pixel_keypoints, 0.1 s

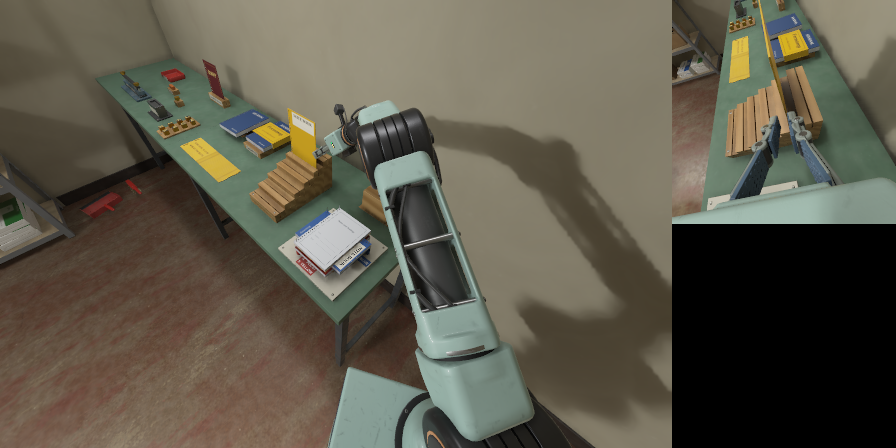R -55 -250 919, -52 4 85, 71 -54 46, 16. Base. Head 16 50. Camera 759, 0 -64 -77

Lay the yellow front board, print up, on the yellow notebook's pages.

R496380532475399526484391531 B500500500 E500500
